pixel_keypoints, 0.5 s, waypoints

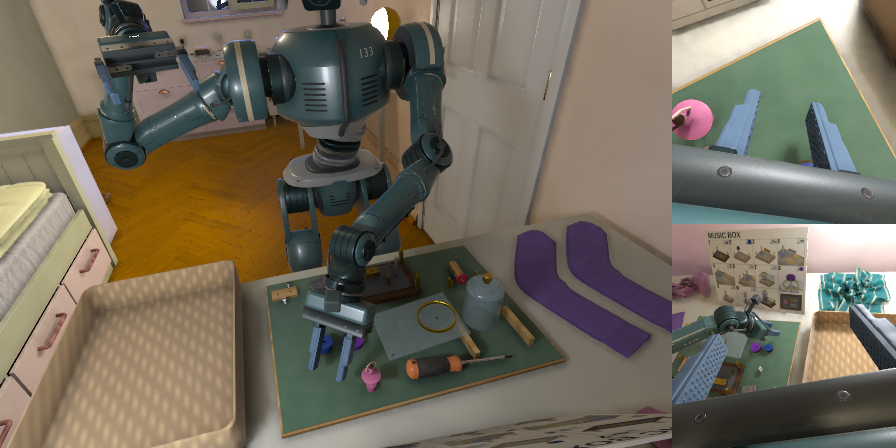R -288 -218 597, 49 76 -43, -85 32 -41, 110. L -13 240 626, -20 98 4, -89 -20 42, 42. Base. Camera 590, -7 -84 -55

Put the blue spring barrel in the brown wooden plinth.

R301234500 L498554562471644562502660565
